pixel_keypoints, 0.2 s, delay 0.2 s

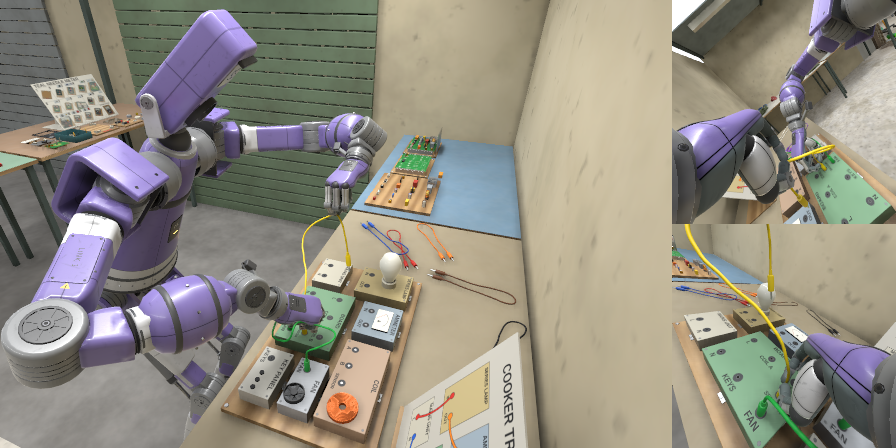R -70 229 868, -3 66 75, 99 -11 13, 0, tips 17 37 107, 19 53 110, 7 45 63, -10 43 56. L -1 -14 876, -9 98 19, 46 -12 88, 0, tips 17 -35 106, 20 -48 107, 7 -45 63, -10 -43 56. Base. Camera 694, 1 -86 -50

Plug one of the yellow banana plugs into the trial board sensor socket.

R466608493461651493477647495t501489500i499514498m499499510r500497510 L512414507510491510506493503t501493495i501509493m500500500r500500500
